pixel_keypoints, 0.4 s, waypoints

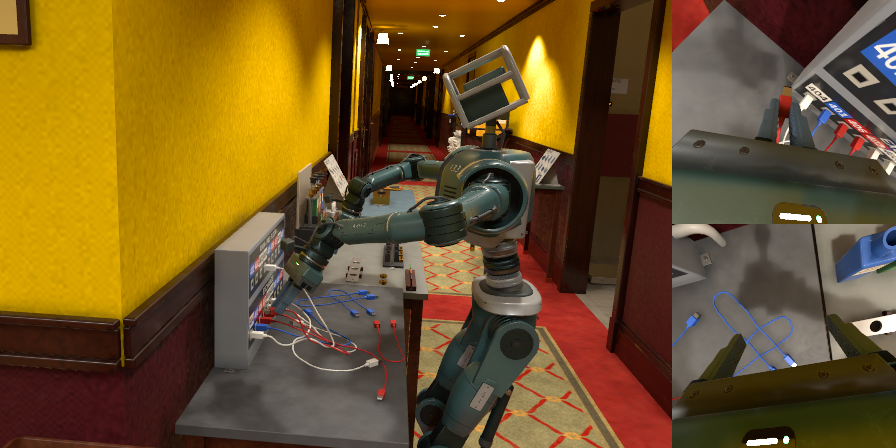R 0 71 2070, -37 90 22, 9 -20 98, 110. L -132 190 1443, -58 81 2, -35 -27 90, 15. Base. Camera 645, 4 -98 -20

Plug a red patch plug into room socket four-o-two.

R513482500 L481522528453578538452582546 B500500500
